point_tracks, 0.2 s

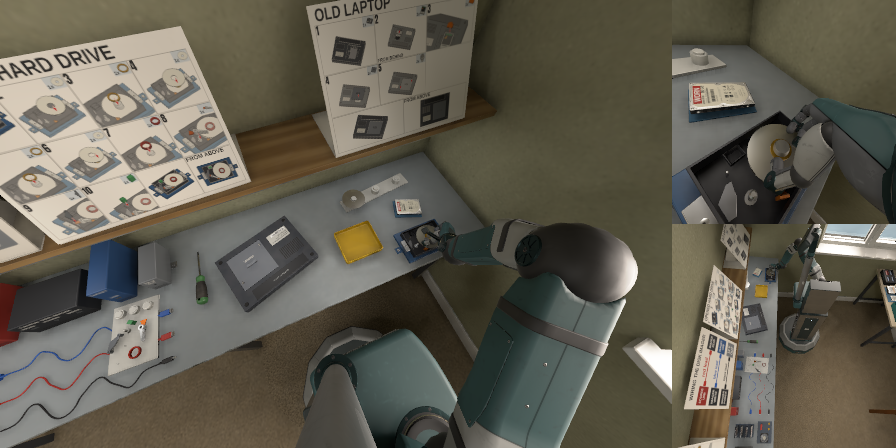R 356 43 854, -26 22 94, 74 -59 34, 29, tips 16 17 107, 16 78 107, 6 44 74. Base. Head 68 62. Camera 801, 0 -47 -88
0: (451.9, 228.0, 0.741)
1: (424.5, 238.1, 0.846)
2: (432.2, 230.3, 0.862)
3: (0.016, 0.017, 0.107)
4: (0.016, 0.078, 0.107)
5: (0.006, 0.044, 0.074)
base: (0.000, 0.000, 0.000)
head: (1.185, 1.083)

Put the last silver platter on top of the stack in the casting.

0: (452.8, 227.1, 0.736)
1: (425.1, 237.4, 0.841)
2: (432.7, 229.6, 0.857)
3: (0.016, 0.016, 0.106)
4: (0.017, 0.078, 0.107)
head: (1.184, 1.082)
